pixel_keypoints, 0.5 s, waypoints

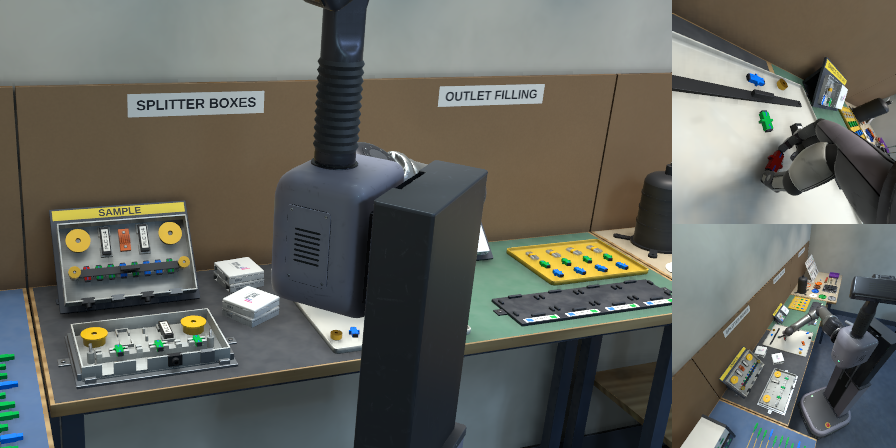R 36 147 1986, -7 93 35, 55 -26 79, 19, tips 12 17 105, 12 61 105, 5 36 62, -8 34 55. Base. Camera 857, 6 -93 -36

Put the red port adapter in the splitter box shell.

R514493485507572488512567482t501514497i502487497m500500497r500500497 B500500500
